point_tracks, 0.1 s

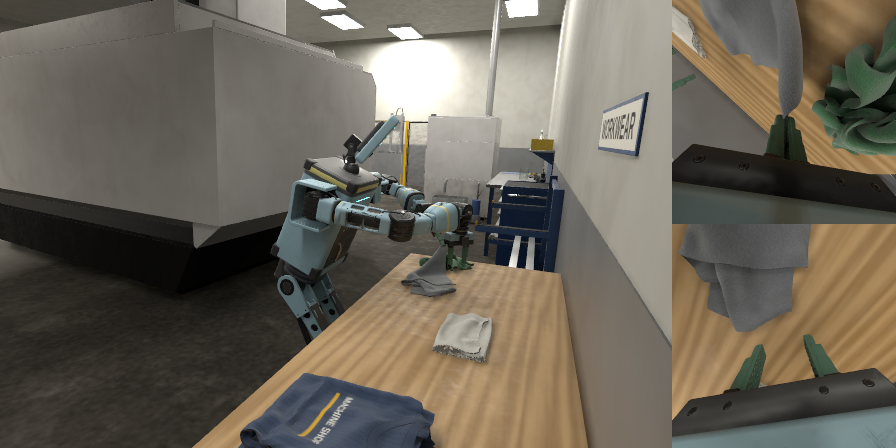R 497 153 1761, -2 98 20, 95 -4 32, 54. L 522 98 2087, 34 82 -46, 32 36 88, 3. Base. Camera 1449, 2 -98 -20
0: (458.4, 231.9, 1.737)
1: (448.3, 261.0, 1.749)
2: (463.8, 259.7, 1.773)
10: (431.2, 222.9, 2.143)
11: (442.5, 243.8, 2.097)
12: (442.0, 242.3, 2.077)
base: (0.000, 0.000, 0.000)

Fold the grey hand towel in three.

0: (458.5, 231.8, 1.738)
1: (448.3, 261.0, 1.750)
2: (463.8, 259.7, 1.773)
10: (430.6, 223.4, 2.131)
11: (441.9, 244.3, 2.084)
12: (441.5, 243.0, 2.067)
base: (0.001, 0.012, 0.000)
